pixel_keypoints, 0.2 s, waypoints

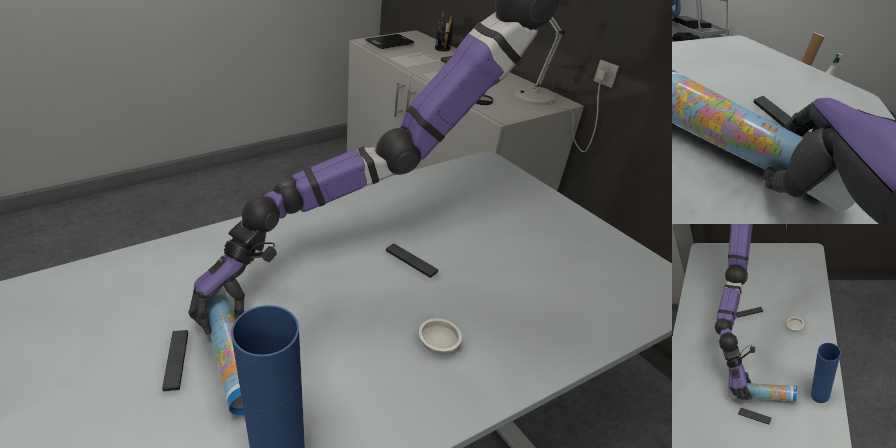R -235 201 1029, 6 96 28, -89 18 -43, 43, tips 16 16 122, 21 74 123, 4 73 123, -12 70 120, -27 71 107. Base. Camera 807, 1 -81 -59

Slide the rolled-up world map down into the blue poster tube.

R375559495397636494369647497t499503500i500498500m500499500r500500499l499501500 B500500500
